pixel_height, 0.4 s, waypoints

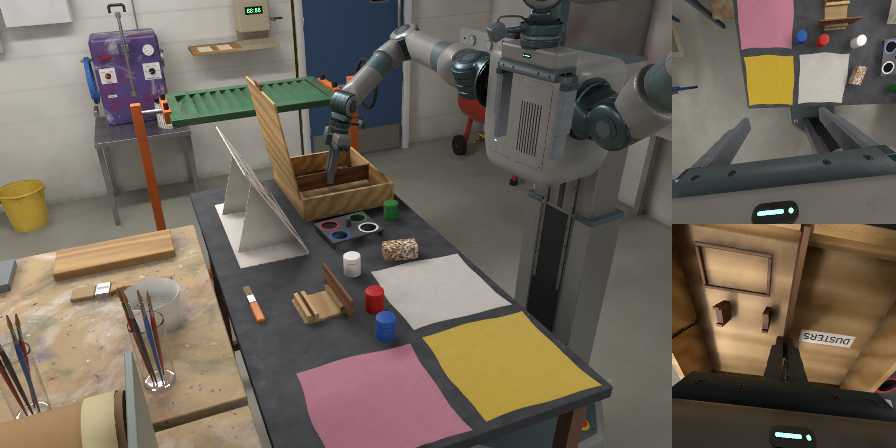R -52 744 1717, -23 97 -9, 35 0 -94, 5. L 330 350 952, 0 100 0, -45 0 89, 128. Base. Camera 791, -2 47 88, 100 4 0

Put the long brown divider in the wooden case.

R328181038500500500495 L526139441500500500500 B500500500
